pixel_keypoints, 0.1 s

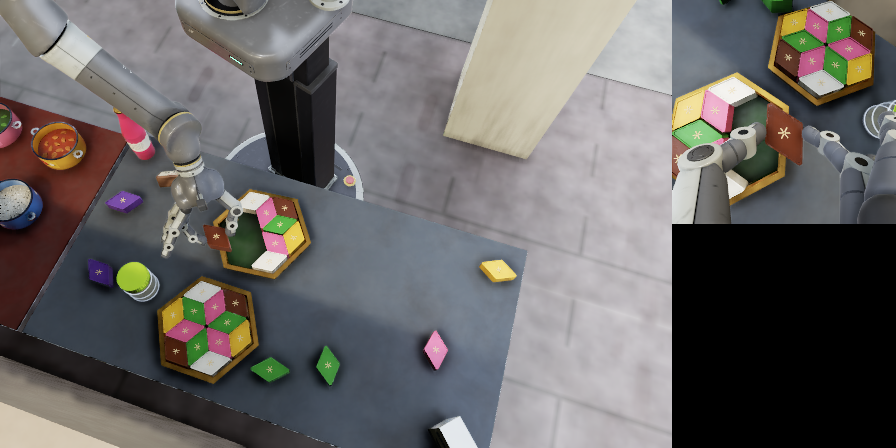R -287 21 1210, 15 79 60, -95 29 -14, 45, tips 0 -35 176, 30 116 164, 0 33 178, -30 116 164. Camera 2034, 2 -40 -92

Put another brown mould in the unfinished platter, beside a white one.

R378463506402520505382529506t500502499i500500500m500497499r500500500
